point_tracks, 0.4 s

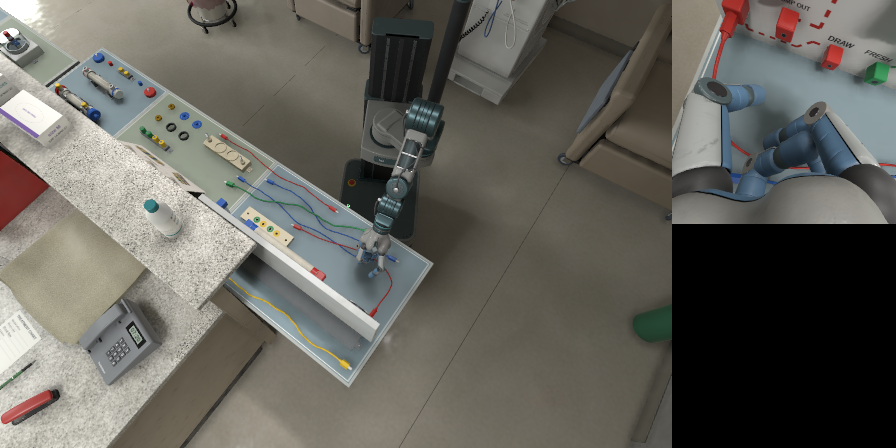R 106 150 1399, -28 81 51, -50 -57 65, 52, tips 0 -41 158, -16 0 125, 0 30 158, 23 0 96. Base. Camera 2247, -3 -41 -91
0: (375.7, 238.4, 1.338)
1: (370.1, 271.6, 1.376)
2: (359.1, 258.7, 1.422)
3: (0.000, -0.041, 0.158)
4: (-0.016, 0.000, 0.125)
5: (0.000, 0.030, 0.158)
6: (0.023, 0.000, 0.096)
base: (0.000, 0.000, 0.000)

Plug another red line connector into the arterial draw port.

0: (363.8, 226.3, 1.380)
1: (351.1, 256.9, 1.418)
2: (345.9, 243.2, 1.469)
3: (0.000, -0.041, 0.157)
4: (-0.020, 0.000, 0.121)
6: (0.023, 0.000, 0.099)
